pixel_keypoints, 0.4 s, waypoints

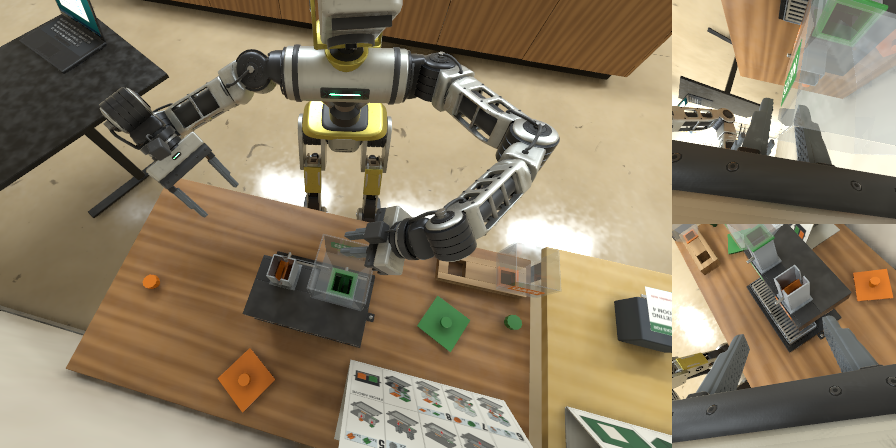R -247 -57 627, 56 67 48, -61 73 -30, 78. L 28 39 597, -68 10 73, -26 89 -37, 24. Base. Camera 933, -1 -39 -92

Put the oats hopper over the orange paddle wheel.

R334390500 L607518390543542407547509410 B500500500
